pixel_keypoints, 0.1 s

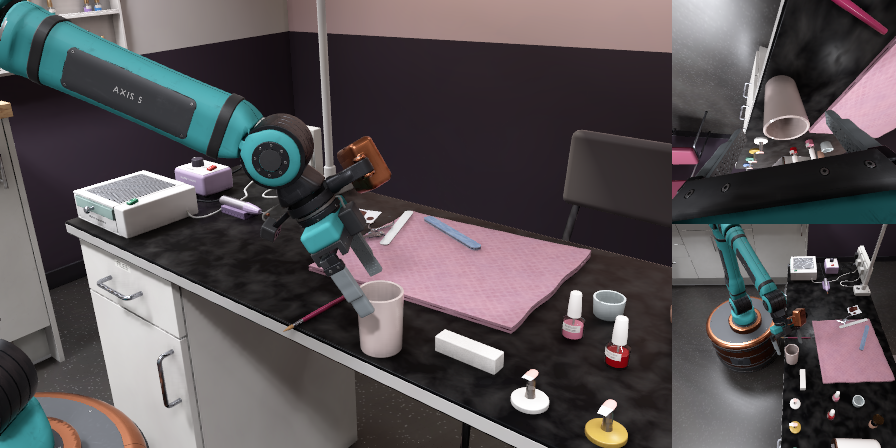R 44 85 924, 54 81 25, 15 -38 91, 110. Camera 529, -5 -92 -38

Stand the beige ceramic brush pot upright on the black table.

R499521513541660515547591513
